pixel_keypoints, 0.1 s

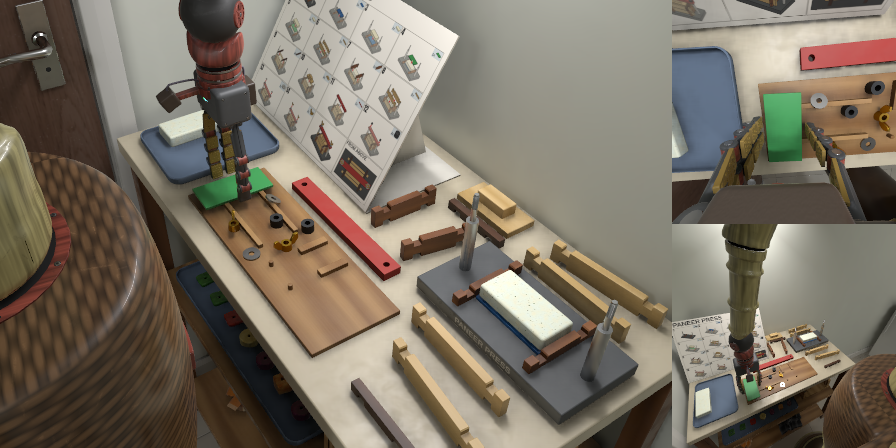R -164 -75 1142, 1 75 66, 51 56 -65, 66. Camera 732, 0 -75 -66

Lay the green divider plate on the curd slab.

R389335501386410501408452501
